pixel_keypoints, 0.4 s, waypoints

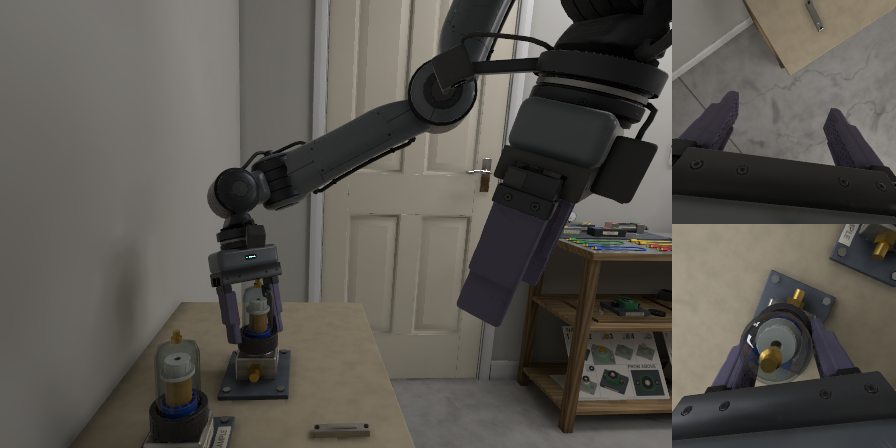R -121 158 598, 18 98 -9, -79 9 -61, 57. L 126 41 292, -23 91 33, 61 -13 78, 94. Base. Camera 344, 4 -98 -19

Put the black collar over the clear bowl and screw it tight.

R429538517445659462401654548 L740338500687559498643614498 B500500500
